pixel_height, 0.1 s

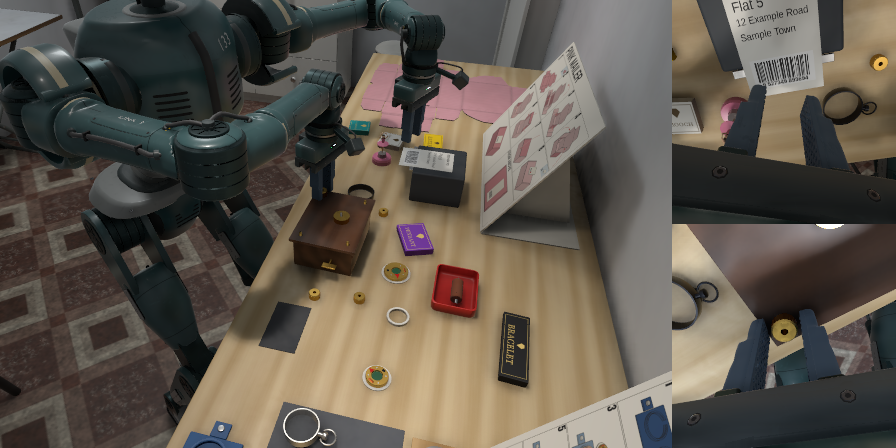R -17 564 796, 0 100 -1, -56 -1 -83, 27. L 170 512 935, 0 100 -1, -61 -1 -79, 30. Base. Camera 646, 1 63 77, 100 -2 0

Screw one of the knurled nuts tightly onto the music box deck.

R322188082500443500473 L411132134 B500500500
